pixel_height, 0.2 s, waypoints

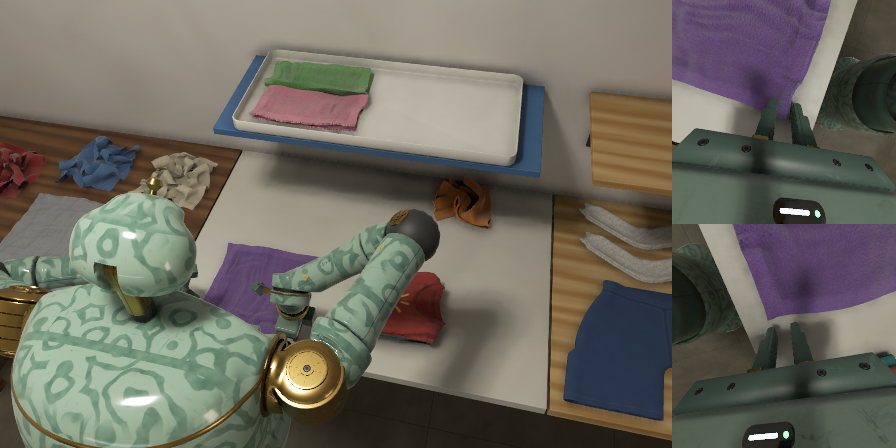R -140 1186 747, -5 98 18, 27 -16 95, 20. L -370 1185 804, 43 90 6, -16 14 -98, 20. Base. Camera 1217, -3 74 67, 100 4 0

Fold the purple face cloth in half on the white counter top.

R293332034490499500500 L193312036495504513500 B500500500
